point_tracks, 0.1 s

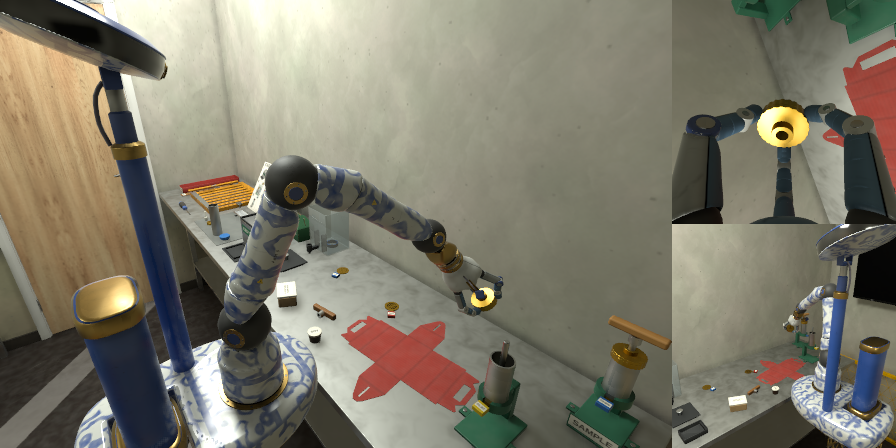R 361 182 887, 64 62 44, -74 35 58, 53, tips 0 -36 146, 29 17 146, -30 17 146. Base. Camera 789, -2 -91 -40
0: (457.3, 269.4, 0.834)
1: (496.0, 293.4, 0.866)
2: (467.0, 300.2, 0.908)
3: (0.000, -0.036, 0.146)
4: (0.029, 0.017, 0.146)
5: (-0.030, 0.017, 0.146)
base: (0.000, 0.000, 0.000)

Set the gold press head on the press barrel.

0: (464.4, 265.7, 0.785)
1: (501.2, 294.2, 0.819)
2: (476.3, 301.3, 0.849)
3: (0.000, -0.025, 0.143)
4: (0.015, 0.009, 0.141)
5: (-0.016, 0.009, 0.141)
